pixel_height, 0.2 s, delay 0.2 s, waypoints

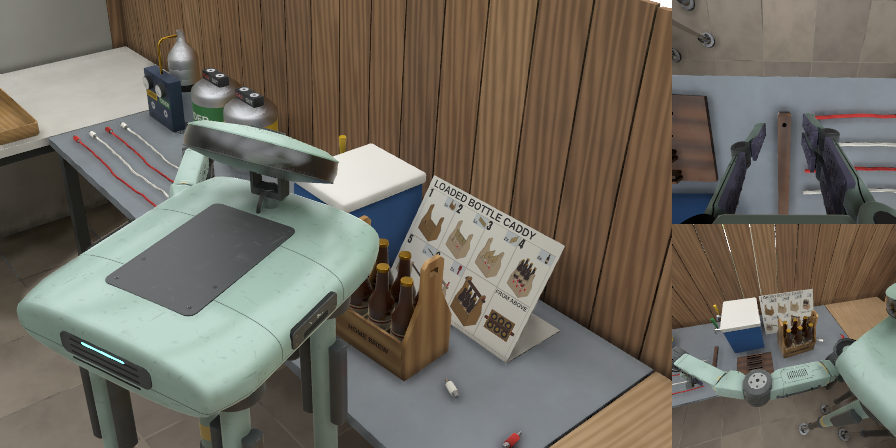R -344 1175 1857, 0 100 0, -62 0 78, 46. Base. Camera 1261, 0 53 85, 100 0 0

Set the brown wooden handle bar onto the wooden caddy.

R208239058500501500500 B500500500
